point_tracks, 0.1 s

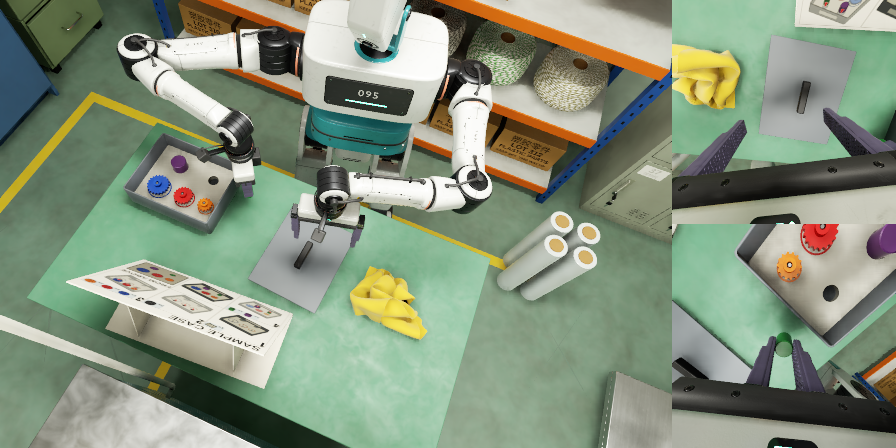R -238 -99 1224, -8 42 90, -21 -89 40, 27. L -27 31 1113, -8 41 91, -99 -16 -1, 128. Base. Camera 1171, 8 -41 -91
0: (241.6, 162.1, 1.115)
1: (247.6, 193.8, 1.215)
2: (245.3, 178.8, 1.233)
10: (327.3, 214.7, 1.004)
11: (294.2, 230.9, 1.112)
12: (353.9, 240.7, 1.114)
base: (0.000, 0.000, 0.000)

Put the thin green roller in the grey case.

0: (235.2, 151.2, 1.080)
1: (241.2, 179.9, 1.185)
2: (239.9, 173.2, 1.193)
